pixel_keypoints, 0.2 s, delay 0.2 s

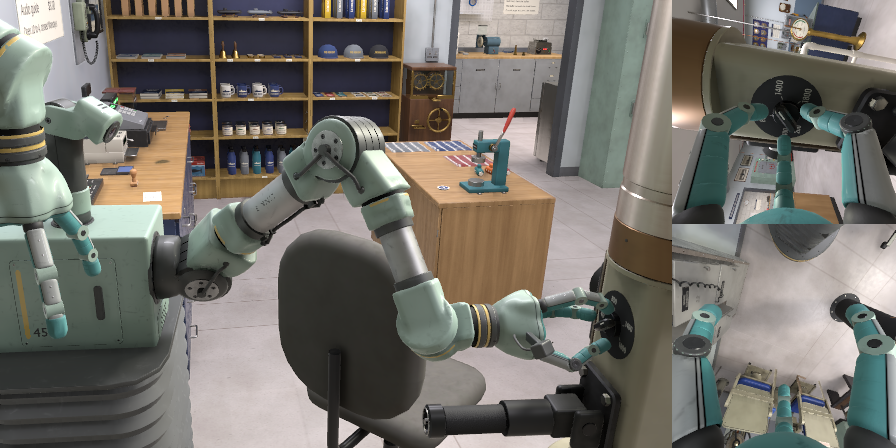R -321 75 694, -2 94 35, 99 -2 11, 142, tips 0 -82 147, 71 41 147, -71 41 147. L 364 138 907, 100 -1 9, 4 95 -32, 43, tips 0 30 147, 25 -15 147, -25 -14 147. Camera 1565, 2 -94 -35

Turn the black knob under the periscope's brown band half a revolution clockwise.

R185443500132606500279599500 L653650497741693492731600501t500514500i513493500m487492500
